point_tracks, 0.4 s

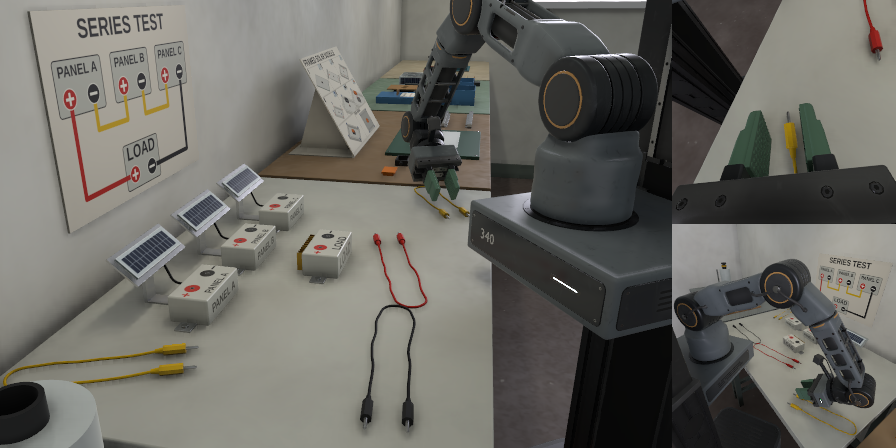R 220 -68 1208, 17 78 -60, -98 8 -18, 30. Base. Camera 427, -1 -93 -36
0: (427.7, 147.6, 1.280)
1: (455.0, 188.5, 1.212)
2: (431.7, 190.2, 1.203)
base: (0.000, 0.000, 0.000)

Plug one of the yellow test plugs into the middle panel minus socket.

0: (425.7, 152.0, 1.285)
1: (453.5, 192.9, 1.218)
2: (430.5, 194.7, 1.208)
